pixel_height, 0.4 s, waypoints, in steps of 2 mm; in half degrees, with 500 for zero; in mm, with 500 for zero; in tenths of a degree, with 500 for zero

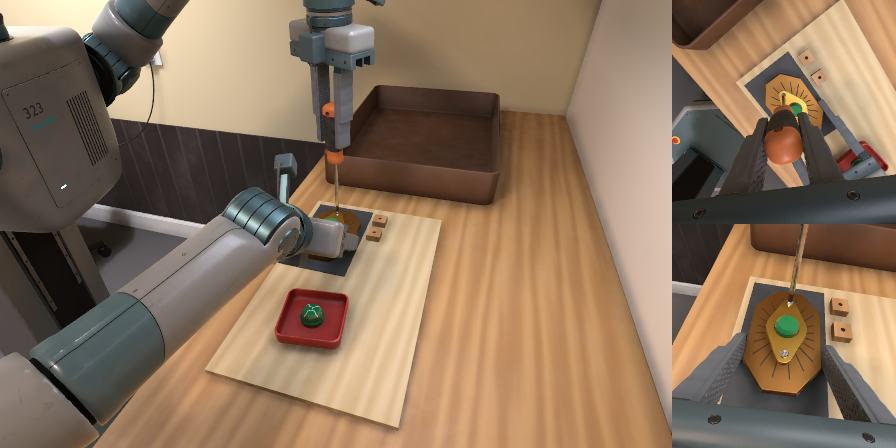R -28 427 560, 24 63 74, 95 0 -31, 88. L -11 267 620, 0 100 1, 69 0 -72, 32. Base. Camera 1256, -1 58 81, 100 2 0

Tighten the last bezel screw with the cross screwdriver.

R325237414500500500490 L332136493499621501468
